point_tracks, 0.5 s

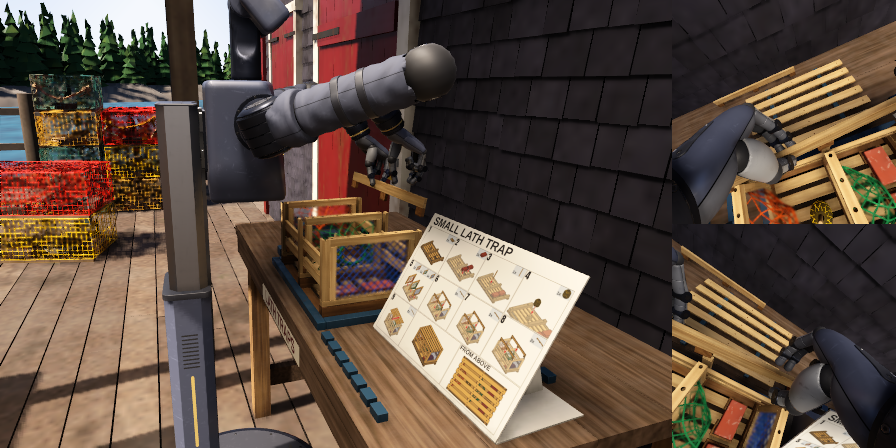R 171 -114 1254, -9 95 31, 94 -2 34, 30, tips 15 24 125, 24 69 125, 7 69 125, -10 40 66, -22 39 60. L 116 -120 1420, -9 99 -6, -89 -11 -44, 4, tips 15 -36 124, 24 -55 125, 6 -55 125, -10 -43 56, -22 -42 51. Base. Camera 545, 2 -96 -27
0: (409.0, 130.3, 1.217)
1: (393.6, 177.8, 1.246)
2: (411.3, 178.0, 1.263)
3: (0.015, 0.024, 0.125)
4: (0.024, 0.069, 0.125)
5: (0.007, 0.069, 0.125)
6: (-0.010, 0.040, 0.066)
7: (-0.022, 0.039, 0.060)
10: (379.0, 139.9, 1.427)
11: (372.0, 180.5, 1.414)
12: (379.1, 181.7, 1.425)
13: (0.015, -0.036, 0.124)
14: (0.024, -0.055, 0.125)
15: (0.006, -0.055, 0.125)
16: (-0.010, -0.043, 0.056)
17: (-0.022, -0.042, 0.051)
base: (0.000, 0.000, 0.000)

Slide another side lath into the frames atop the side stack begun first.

0: (408.2, 132.1, 1.220)
1: (392.8, 179.4, 1.249)
2: (410.4, 179.6, 1.266)
6: (-0.010, 0.041, 0.066)
7: (-0.021, 0.039, 0.060)
10: (379.1, 141.1, 1.423)
11: (372.5, 181.9, 1.411)
12: (378.6, 182.9, 1.420)
13: (0.017, -0.054, 0.117)
14: (0.021, -0.044, 0.121)
15: (0.005, -0.046, 0.121)
16: (-0.010, -0.042, 0.056)
17: (-0.021, -0.041, 0.051)
base: (0.000, 0.000, -0.001)
